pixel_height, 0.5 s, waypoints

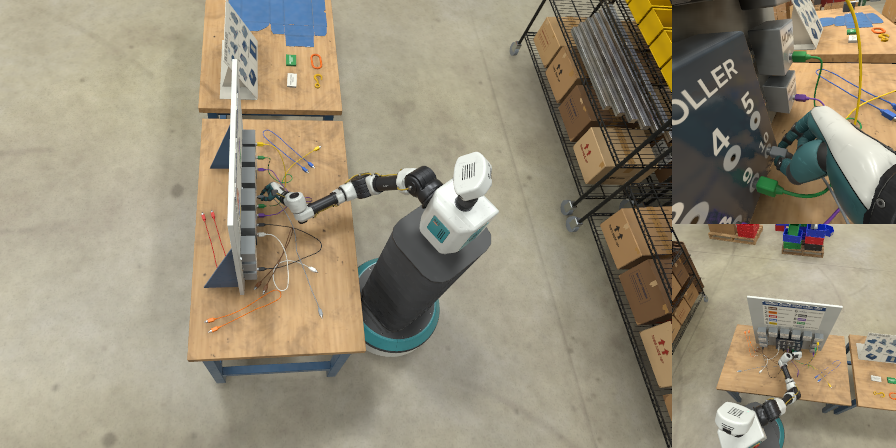R -107 1882 1084, -68 73 -5, -8 0 100, 1, tips 13 36 123, 16 60 125, 7 45 63, -10 43 57, -22 42 51. Base. Camera 1968, 11 88 45, 99 -12 0

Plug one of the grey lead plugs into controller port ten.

R263196084499498501499t506530485i507467483m500500500r500500500l500500500 B501500501
